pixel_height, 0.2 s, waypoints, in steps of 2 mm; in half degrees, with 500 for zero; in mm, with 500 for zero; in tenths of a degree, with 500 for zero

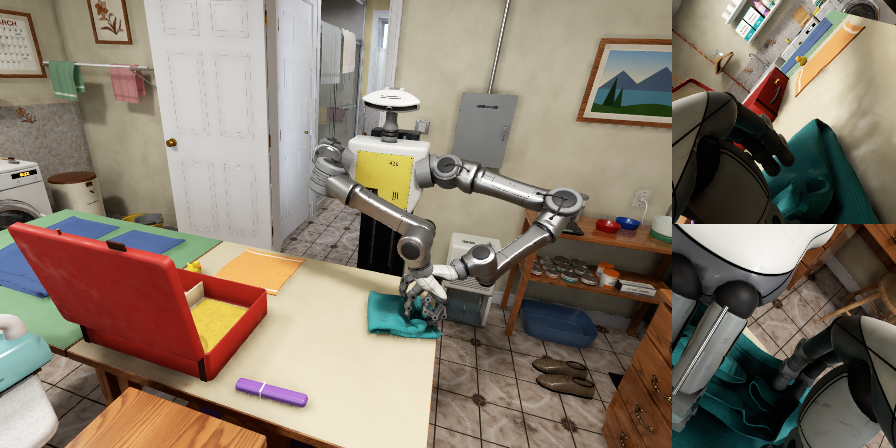R 263 626 807, -30 95 -1, 95 30 -9, 48, tips 13 19 134, 25 83 136, 7 83 135, -11 43 71. L 267 627 899, -44 89 -15, 89 42 -16, 49, tips 13 -18 134, 25 -83 135, 7 -84 136, -11 -84 131. Base. Camera 1497, 2 40 92, 100 -4 0

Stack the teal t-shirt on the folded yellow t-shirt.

R418315436499500497501t500500500i500500500m500501501r500500500 L413296435499499497501t500501500i500500500m500500500r500500500 B500500500
